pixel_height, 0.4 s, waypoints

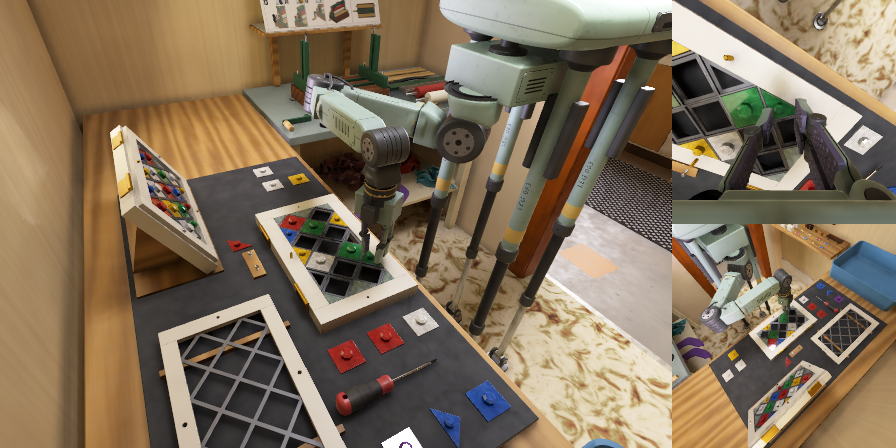R 97 548 623, 0 100 0, 84 0 -54, 27. Base. Camera 622, 2 61 79, 100 -3 0

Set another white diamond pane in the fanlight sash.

R418293073501516500506 B500500500
